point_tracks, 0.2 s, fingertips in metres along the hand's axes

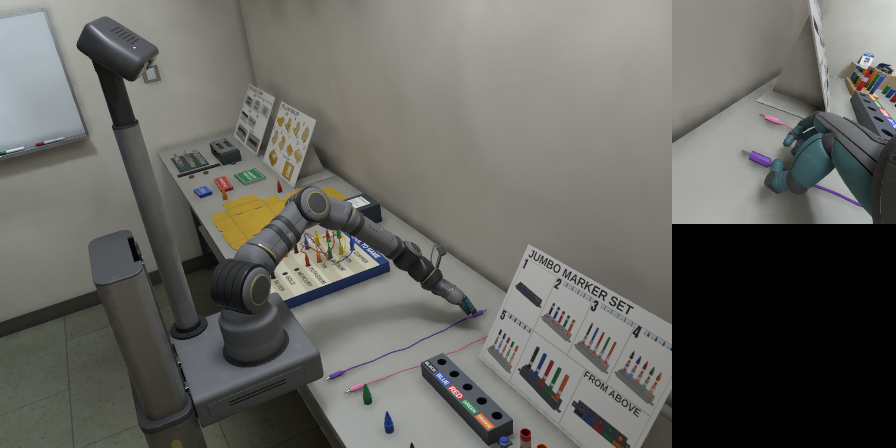R 350 223 1562, 61 58 53, 39 36 -85, 13, tips 14 21 91, 14 57 91, 5 36 62. Base. Camera 981, -14 -88 -45
0: (444.8, 283.6, 1.498)
1: (464.7, 304.9, 1.576)
2: (472.0, 310.9, 1.548)
3 thumb: (0.014, 0.021, 0.091)
4 index: (0.014, 0.057, 0.091)
5 middle: (0.005, 0.036, 0.062)
base: (0.000, 0.000, 0.000)

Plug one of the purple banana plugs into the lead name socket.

0: (451.9, 288.7, 1.513)
1: (470.9, 309.2, 1.592)
2: (478.4, 315.2, 1.564)
3 thumb: (0.015, 0.021, 0.091)
5 middle: (0.005, 0.036, 0.063)
